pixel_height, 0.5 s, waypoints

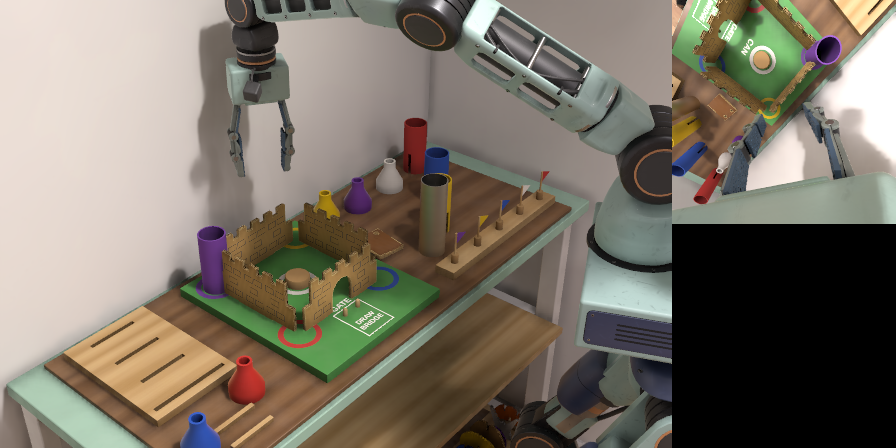R -140 766 1412, -1 100 0, -97 -1 -24, 66. Base. Camera 986, -1 54 84, 100 2 0

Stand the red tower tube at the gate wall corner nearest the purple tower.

R334113236500453500500
